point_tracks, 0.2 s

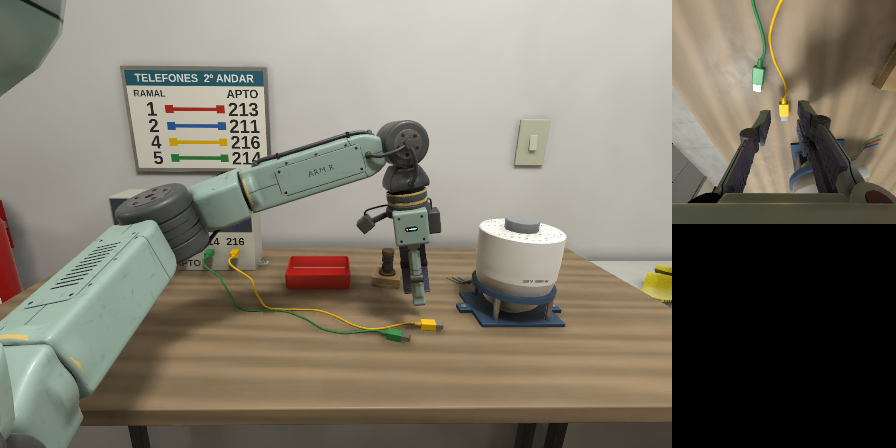R 139 110 615, 16 95 27, 12 -29 95, 34. Base. Camera 362, 1 -96 -29
0: (408.6, 220.6, 0.584)
1: (417.7, 295.0, 0.590)
2: (414.9, 280.5, 0.641)
base: (0.000, 0.000, 0.000)

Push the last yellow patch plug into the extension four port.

0: (414.5, 229.5, 0.584)
1: (423.1, 303.8, 0.590)
2: (420.7, 288.7, 0.641)
